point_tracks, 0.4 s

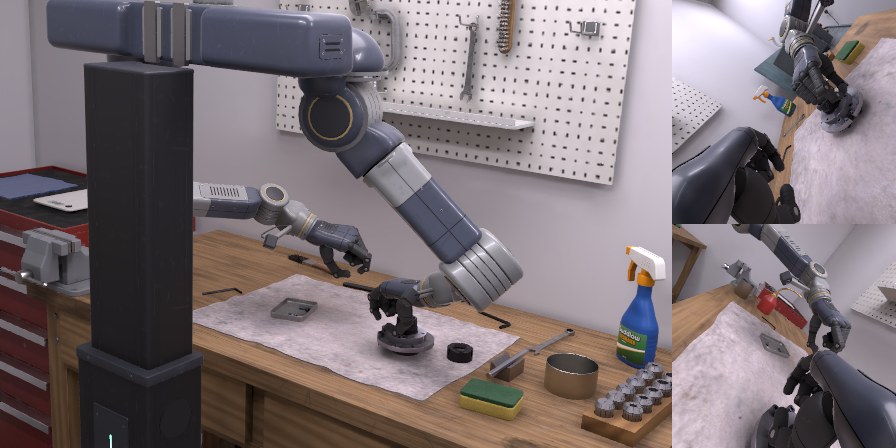R 91 197 1692, -31 79 53, -58 -59 56, 7, tips 18 31 106, 18 64 108, 6 43 74, -10 41 66, -22 39 60. L 44 109 1833, 45 82 35, -83 24 51, 9, tips 18 -30 106, 18 -64 108, 6 -44 74, -10 -40 66, -21 -39 60. Base. Camera 677, 4 -97 -26
0: (403.2, 277.8, 1.629)
1: (386.0, 329.5, 1.684)
2: (377.5, 320.2, 1.700)
3: (0.018, 0.031, 0.106)
4: (0.018, 0.064, 0.108)
5: (0.006, 0.043, 0.074)
6: (-0.010, 0.041, 0.066)
7: (-0.022, 0.039, 0.060)
10: (329.7, 228.2, 1.791)
11: (350.0, 276.3, 1.841)
12: (361.5, 273.4, 1.826)
13: (0.018, -0.030, 0.106)
14: (0.018, -0.064, 0.108)
15: (0.006, -0.044, 0.074)
16: (-0.010, -0.040, 0.066)
17: (-0.021, -0.039, 0.060)
base: (0.000, 0.000, 0.000)

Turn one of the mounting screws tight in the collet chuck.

0: (396.7, 273.3, 1.643)
1: (380.1, 325.0, 1.698)
2: (371.2, 315.4, 1.714)
3: (0.017, 0.030, 0.107)
5: (0.006, 0.043, 0.075)
6: (-0.011, 0.041, 0.066)
7: (-0.021, 0.040, 0.060)
10: (329.8, 228.3, 1.793)
11: (350.1, 276.4, 1.842)
12: (361.5, 273.6, 1.827)
13: (0.018, -0.031, 0.106)
14: (0.018, -0.064, 0.107)
15: (0.006, -0.043, 0.074)
16: (-0.010, -0.040, 0.065)
